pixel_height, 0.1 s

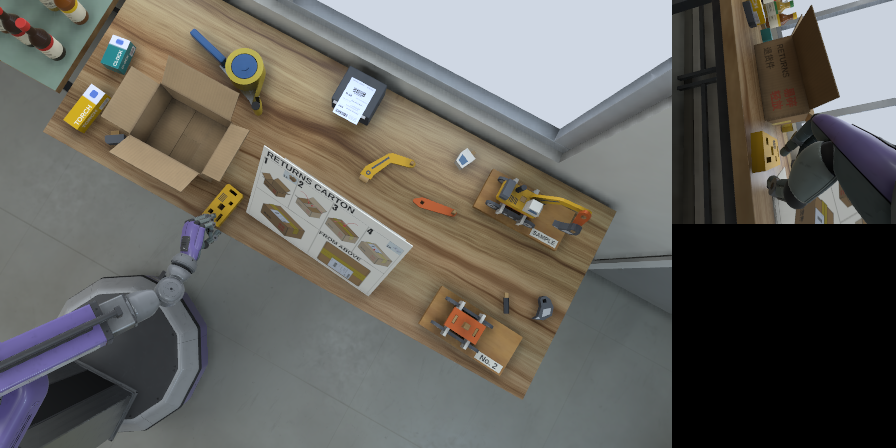R -328 1371 141, 57 73 38, -20 -33 92, 15, tips 15 23 122, 15 71 123, 6 36 87, -9 32 78, -18 32 70. Base. Camera 1416, 1 99 10, 100 -1 0

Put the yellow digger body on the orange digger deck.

R213219052494480494515t500489500i500512500m500500501r500500500l501501500
